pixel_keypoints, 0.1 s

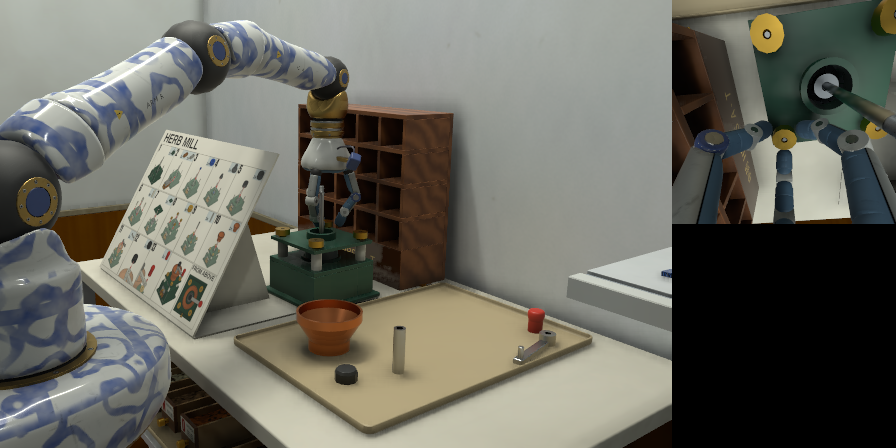R -18 -10 1222, -1 98 21, -100 -1 -2, 30, tips 0 -23 147, 20 11 146, -20 12 147. Base. Camera 1219, 1 -97 -23

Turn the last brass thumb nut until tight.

R490395500504492505475493496t500500500i500500500m500500500 B500500500
